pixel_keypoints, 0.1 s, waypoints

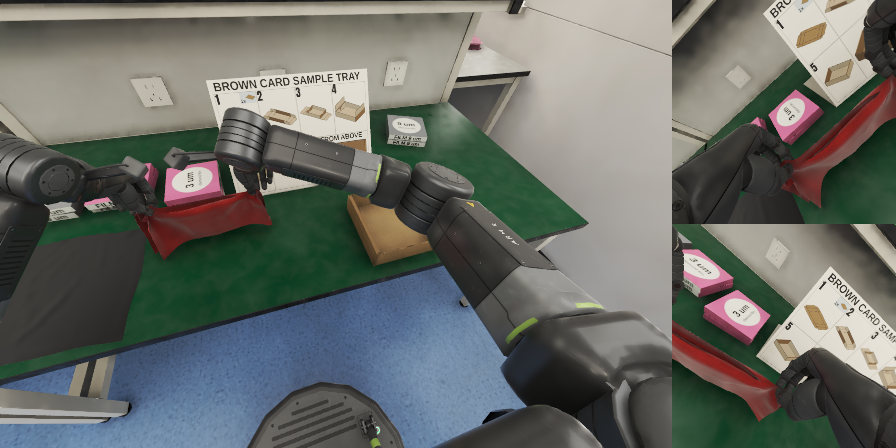R -191 -77 575, -5 62 79, -32 -76 57, 0, tips 17 47 121, 21 60 125, 4 57 124, -12 55 122, -27 57 109. L -395 -27 523, -5 62 78, 22 77 -60, 0, tips 18 -46 122, 24 -58 126, 4 -53 124, -13 -50 122, -28 -52 110. Base. Head -17 43. Camera 536, 5 -62 -78

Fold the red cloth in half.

R405397488419467488418459489t502520489i499484494m500494497r500500500l499501500 L274429483310502487313490487t501478488i496517492m501505497r500500500l500500500 E500500
